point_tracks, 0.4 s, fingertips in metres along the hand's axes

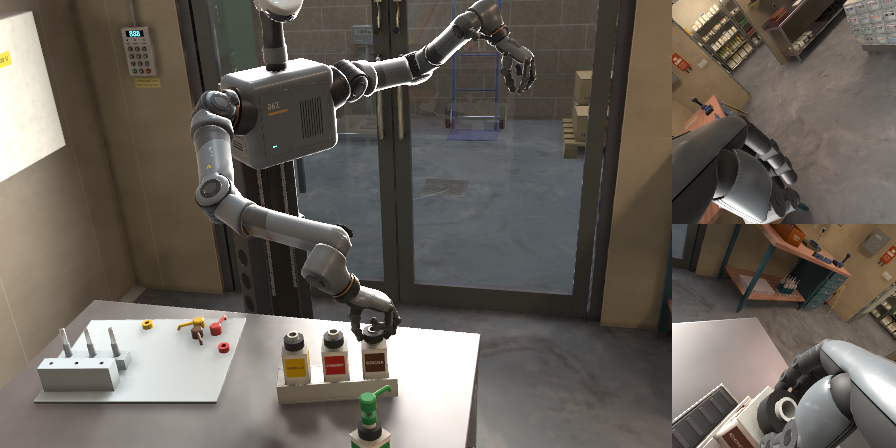R 83 237 1523, 7 89 44, 97 -17 20, 41, tips 17 16 124, 26 74 125, 6 73 125, -13 40 66. L 500 -377 1919, 7 90 44, -87 -16 46, 5, tips 17 -36 124, 24 -57 125, 6 -57 125, -13 -40 67. Base. Camera 1906, -7 -90 -43
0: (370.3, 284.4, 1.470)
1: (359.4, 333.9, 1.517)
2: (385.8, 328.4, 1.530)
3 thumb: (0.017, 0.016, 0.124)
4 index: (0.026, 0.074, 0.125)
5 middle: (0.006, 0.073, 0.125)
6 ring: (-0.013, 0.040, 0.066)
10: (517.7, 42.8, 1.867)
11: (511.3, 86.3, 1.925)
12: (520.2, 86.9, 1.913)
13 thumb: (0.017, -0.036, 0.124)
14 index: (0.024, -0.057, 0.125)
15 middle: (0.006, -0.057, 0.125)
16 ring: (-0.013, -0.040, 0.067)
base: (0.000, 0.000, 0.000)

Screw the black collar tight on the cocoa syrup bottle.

0: (370.1, 284.8, 1.471)
1: (364.1, 329.5, 1.533)
2: (381.5, 333.6, 1.515)
3 thumb: (0.020, 0.046, 0.117)
4 index: (0.025, 0.059, 0.122)
5 middle: (0.006, 0.060, 0.120)
6 ring: (-0.013, 0.040, 0.062)
10: (517.6, 42.7, 1.866)
11: (511.2, 86.3, 1.925)
12: (520.1, 86.9, 1.913)
15 middle: (0.006, -0.058, 0.125)
16 ring: (-0.013, -0.041, 0.067)
